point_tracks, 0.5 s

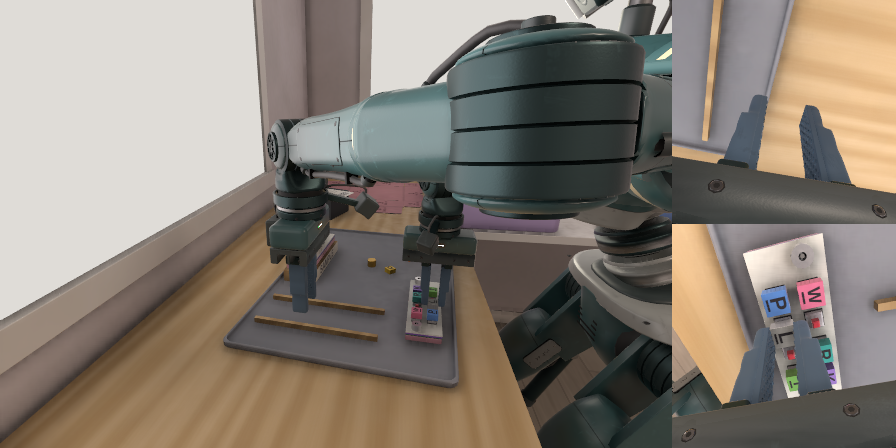R 168 126 644, 1 94 34, -97 -7 22, 17. L -44 101 523, 1 94 33, -23 32 -92, 28. Base. Camera 390, 0 -94 -33
0: (438.5, 230.9, 0.603)
1: (443.5, 297.3, 0.640)
2: (421.5, 294.9, 0.648)
10: (300.6, 213.3, 0.484)
11: (298.3, 304.1, 0.501)
12: (308.8, 287.1, 0.545)
base: (0.000, 0.000, 0.000)

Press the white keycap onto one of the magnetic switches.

0: (438.1, 232.6, 0.605)
1: (438.1, 298.3, 0.643)
2: (426.1, 296.9, 0.647)
10: (300.5, 213.3, 0.483)
11: (298.2, 304.1, 0.501)
12: (308.6, 287.1, 0.545)
